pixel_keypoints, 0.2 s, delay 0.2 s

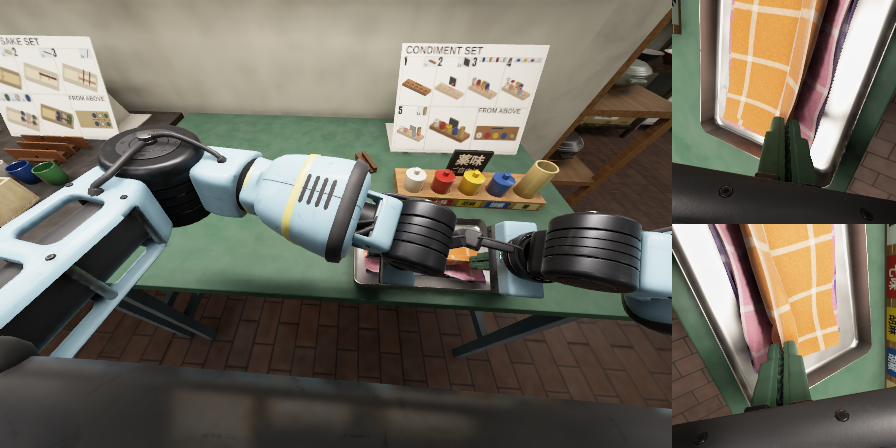R 282 77 447, 4 22 97, 9 -97 22, 2. L 102 64 459, 4 23 97, -9 97 -22, 2. Base. Head 4 52. Camera 457, 0 -61 -79

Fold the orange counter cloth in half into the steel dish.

R690503493643540483641519492 L565489491550530482551510491 B500500500
